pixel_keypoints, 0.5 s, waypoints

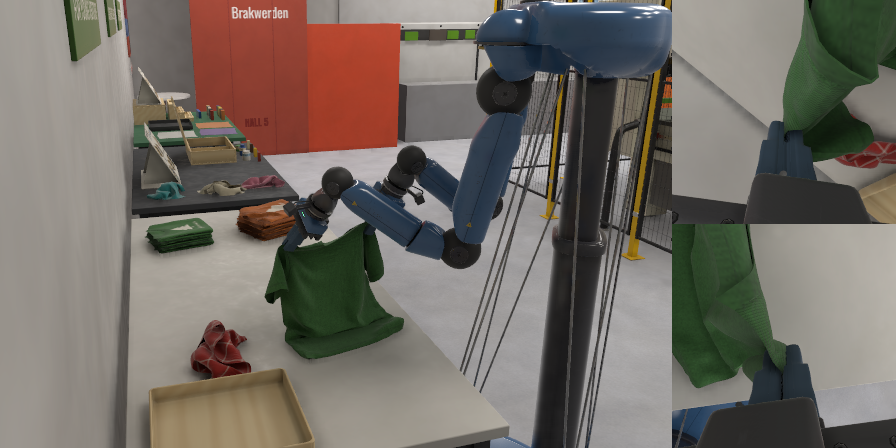R 87 12 1693, -47 78 41, -40 -61 68, 6. L -116 52 1580, -54 66 52, 34 74 -58, 3. Base. Camera 800, 0 -95 -31

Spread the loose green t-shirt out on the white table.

R554461503532517505530511501 L478490503455545502452531505 B500500500
